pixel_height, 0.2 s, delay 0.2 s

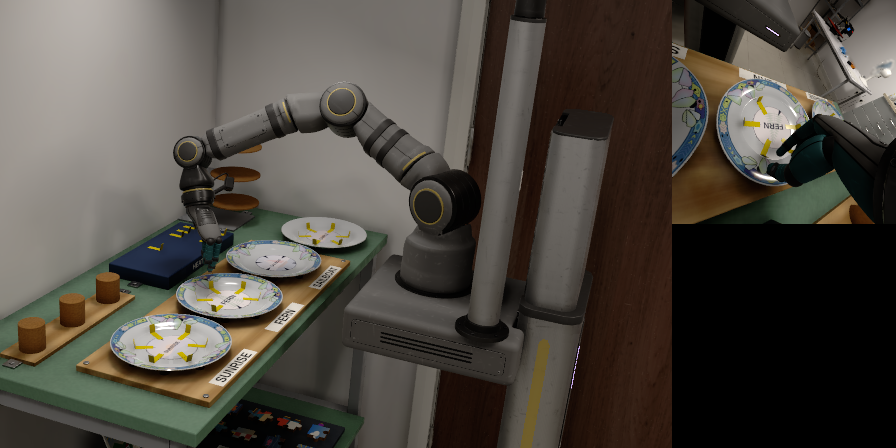R -198 674 1586, -5 99 13, 41 14 -90, 6, tips 13 26 104, 13 52 105, 5 37 62. Base. Camera 731, 3 34 94, 100 -8 0

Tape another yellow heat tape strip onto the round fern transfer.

R189248062500600500499t500500500i499501500m500500500 B500500500
